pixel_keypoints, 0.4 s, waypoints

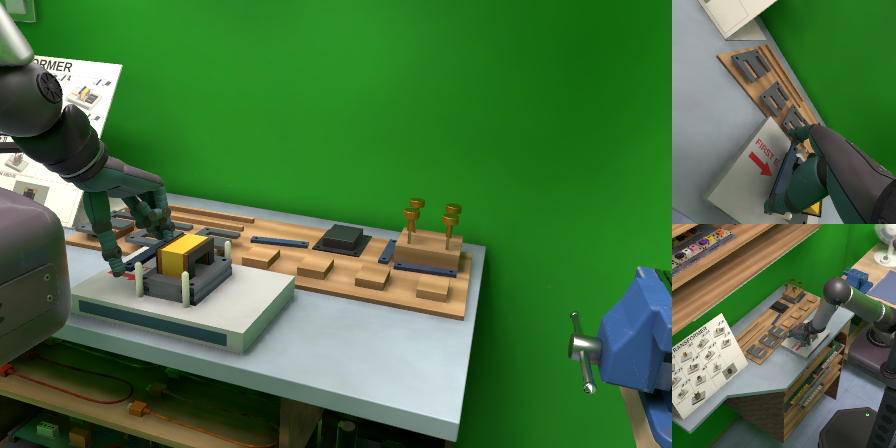R -258 36 709, 22 94 26, 23 -31 92, 95, tips 12 2 126, 22 117 119, 4 108 125, -10 40 66, -21 39 59. Base. Camera 361, 6 -94 -34

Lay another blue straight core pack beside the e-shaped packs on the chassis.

R278416501285572512327529492t500513501i500502499m500487501l500500500 B500500500
